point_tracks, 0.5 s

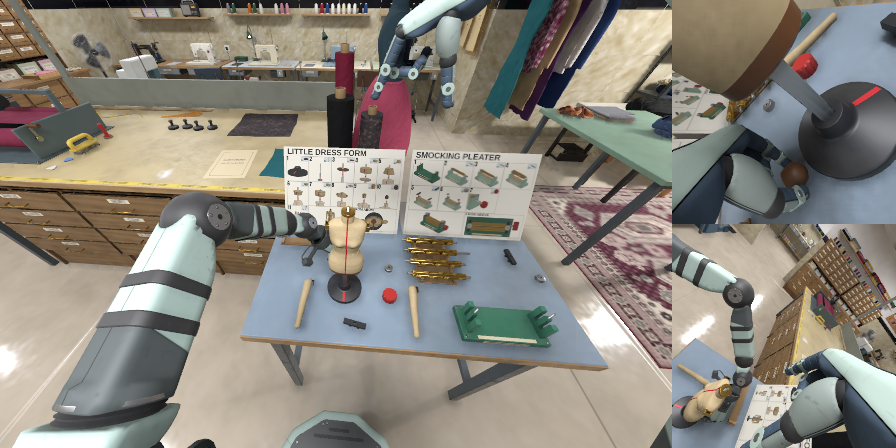R 100 -172 300, -1 72 70, -94 -24 24, 58, tips 13 -8 104, 13 87 104, 5 37 62, -8 34 55. L 13 133 723, 0 72 69, -100 7 -7, 11, tips 13 -22 104, 13 -55 105, 5 -36 55, -8 -34 50. Base. Head 5 44. Camera 619, 0 -71 -70
0: (439.9, -44.0, 0.216)
1: (440.6, 97.8, 0.291)
2: (381.2, 91.6, 0.310)
3: (0.013, -0.008, 0.104)
4: (0.013, 0.087, 0.104)
5: (0.005, 0.037, 0.062)
6: (-0.008, 0.034, 0.055)
10: (339.4, 239.2, 0.640)
11: (334.3, 264.6, 0.722)
12: (343.7, 263.8, 0.724)
13: (0.013, -0.022, 0.104)
14: (0.013, -0.055, 0.105)
15: (0.005, -0.036, 0.055)
16: (-0.008, -0.034, 0.050)
base: (0.000, 0.000, 0.000)
head: (0.080, 0.773)

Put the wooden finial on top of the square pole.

0: (439.6, -44.1, 0.216)
1: (440.3, 97.8, 0.291)
2: (381.1, 91.6, 0.310)
3: (0.013, -0.009, 0.104)
4: (0.013, 0.087, 0.105)
5: (0.005, 0.036, 0.063)
6: (-0.008, 0.033, 0.054)
10: (337.4, 212.9, 0.614)
11: (334.3, 243.3, 0.693)
12: (340.7, 242.7, 0.695)
13: (0.014, -0.033, 0.101)
14: (0.015, -0.044, 0.102)
15: (0.005, -0.037, 0.053)
16: (-0.008, -0.035, 0.048)
